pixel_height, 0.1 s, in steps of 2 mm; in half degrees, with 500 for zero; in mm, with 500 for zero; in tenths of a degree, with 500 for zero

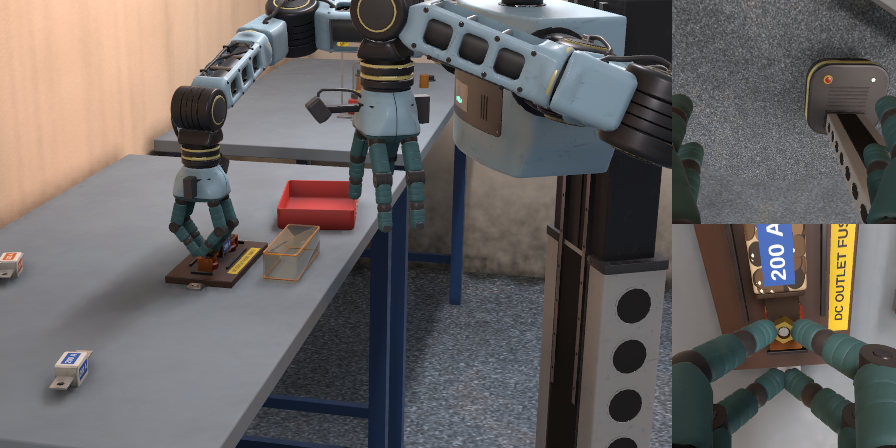R -207 562 1676, 0 100 0, 95 0 -30, 8, tips 19 -12 130, 19 12 130, -19 6 128, -19 -6 128. L 57 360 1232, 0 100 0, -24 0 97, 112, tips 19 66 131, 19 -66 131, -19 -66 131, -19 66 131. Base. Camera 1466, 0 30 95, 100 0 0

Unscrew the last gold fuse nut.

R211244452500420500492t500508497i500484493m500492496r500508496 L384201553500500500500 B500500500
